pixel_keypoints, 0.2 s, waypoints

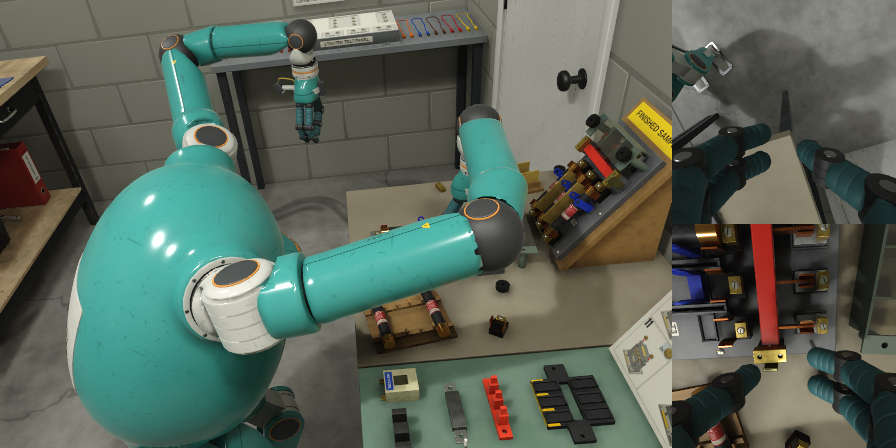R 269 19 1073, 11 80 59, 99 -10 -5, 34, tips 0 -26 145, 12 25 147, -12 25 147. L -54 -220 1335, 10 80 59, 34 -58 74, 19, tips 0 18 145, 12 -18 147, -12 -17 147. Base. Camera 772, -11 -80 -59

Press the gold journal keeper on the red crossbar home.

R631446509614524508645520507t500500500i500500500m500500500 L471294500480358500474369500t500499500i500501500m500500500
